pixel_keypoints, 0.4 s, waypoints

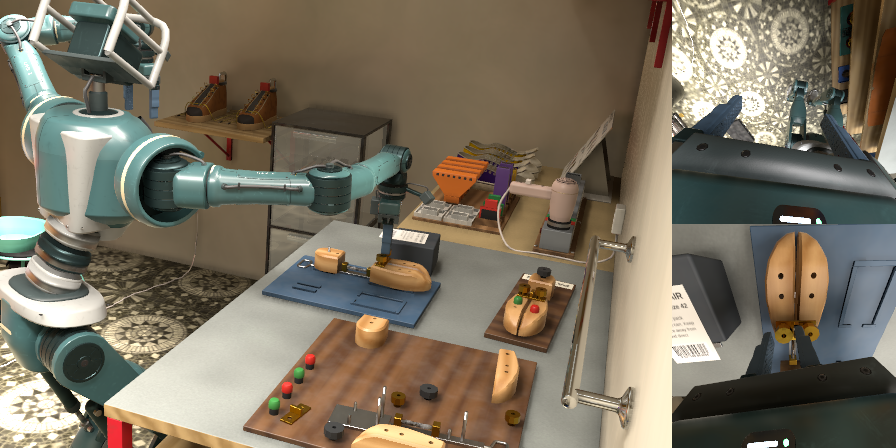R 118 51 1832, -7 94 32, -14 31 -94, 30. L -501 -295 2020, -7 94 32, 69 28 -66, 110. Base. Camera 728, 7 -94 -32

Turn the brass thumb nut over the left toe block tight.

R554459500542527497556536504 L305258500 B500500500
